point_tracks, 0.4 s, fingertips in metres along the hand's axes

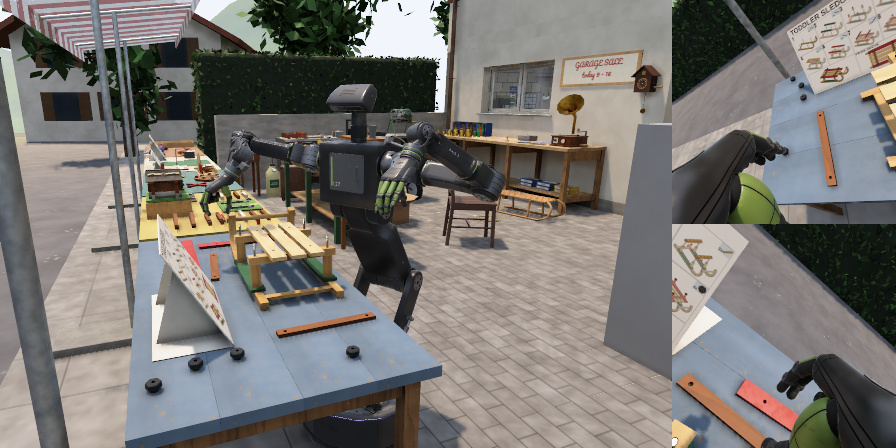R -431 -47 1685, 0 97 25, -92 9 -37, 52, tips 15 13 124, 24 80 126, 6 80 125, -10 40 66, -21 39 60. L 158 -50 1302, 0 97 26, 69 -19 70, 96, tips 15 12 123, 21 -106 124, 4 -106 125, -13 -107 122, -28 -104 102. Base. Camera 592, 0 -97 -25
0: (214.9, 177.6, 1.656)
1: (227.0, 209.4, 1.699)
2: (207.0, 211.1, 1.672)
3 thumb: (0.015, 0.013, 0.124)
4 index: (0.024, 0.080, 0.126)
5 middle: (0.006, 0.080, 0.125)
6 ring: (-0.010, 0.040, 0.066)
7 little: (-0.021, 0.039, 0.060)
10: (392.5, 162.8, 1.271)
11: (403.3, 202.1, 1.342)
12: (378.2, 208.7, 1.261)
13 thumb: (0.015, 0.012, 0.123)
14 index: (0.021, -0.106, 0.124)
15 middle: (0.004, -0.106, 0.125)
16 ring: (-0.013, -0.107, 0.122)
17 little: (-0.028, -0.104, 0.102)
base: (0.000, 0.000, 0.000)

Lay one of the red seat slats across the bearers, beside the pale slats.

0: (198.1, 177.2, 1.718)
1: (210.0, 207.9, 1.761)
2: (190.3, 209.4, 1.734)
3 thumb: (0.015, 0.014, 0.124)
4 index: (0.023, 0.081, 0.126)
5 middle: (0.006, 0.081, 0.125)
10: (392.4, 162.7, 1.271)
11: (403.3, 202.0, 1.342)
12: (378.1, 208.6, 1.261)
